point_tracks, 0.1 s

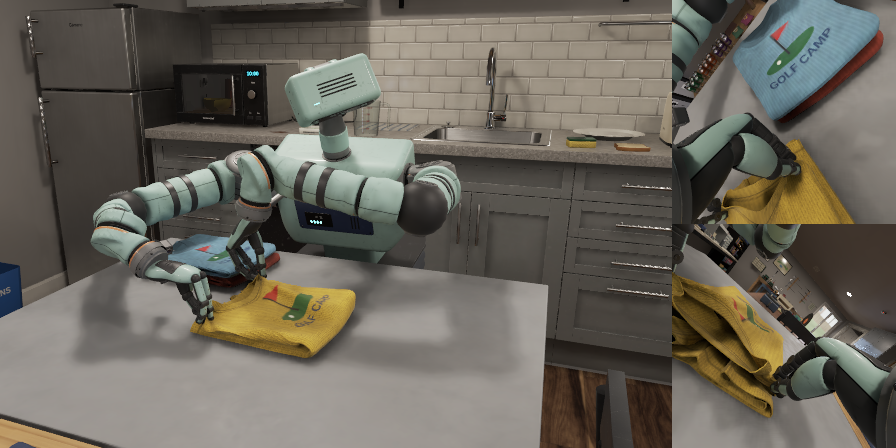R -216 151 943, 38 92 12, 78 -25 -57, 0, tips 12 36 105, 18 43 106, 4 33 102. L -150 94 1083, 37 92 13, 89 -31 -34, 0, tips 12 -29 106, 15 -41 105, 5 -40 107. Base. Camera 1242, 0 -96 -28
0: (173.3, 248.4, 0.928)
1: (199.7, 315.9, 0.949)
2: (207.7, 313.9, 0.937)
3: (0.012, 0.036, 0.105)
4: (0.018, 0.043, 0.106)
5: (0.004, 0.033, 0.102)
10: (230.8, 214.3, 1.068)
11: (260.2, 271.5, 1.080)
12: (251.3, 274.4, 1.087)
13: (0.012, -0.029, 0.106)
14: (0.015, -0.041, 0.105)
15: (0.005, -0.040, 0.107)
base: (0.000, 0.000, 0.000)

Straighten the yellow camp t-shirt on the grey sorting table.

0: (173.4, 248.5, 0.928)
1: (199.8, 316.0, 0.948)
2: (207.7, 314.1, 0.937)
3: (0.019, 0.072, 0.081)
4: (0.015, 0.018, 0.091)
5: (0.005, 0.026, 0.097)
10: (225.4, 218.8, 1.075)
11: (259.1, 273.4, 1.082)
12: (250.7, 277.2, 1.089)
13: (0.014, -0.053, 0.097)
14: (0.016, -0.031, 0.101)
15: (0.004, -0.033, 0.102)
